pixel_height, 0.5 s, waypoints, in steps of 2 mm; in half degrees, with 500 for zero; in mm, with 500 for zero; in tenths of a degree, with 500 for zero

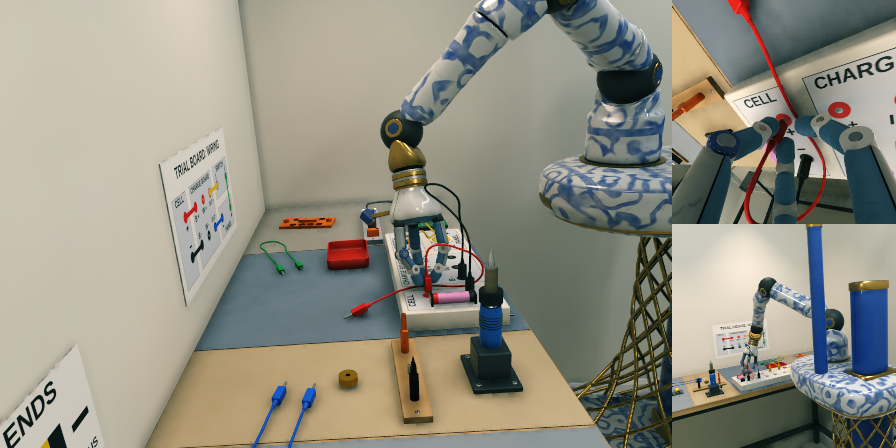R 122 367 811, 7 92 -38, 84 15 52, 15, tips 0 -14 150, 17 10 147, -10 8 149. Base. Camera 1234, -3 31 95, 100 8 0

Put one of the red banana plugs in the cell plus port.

R426269439541500507516t500491498i509505500m491504499 B500500500
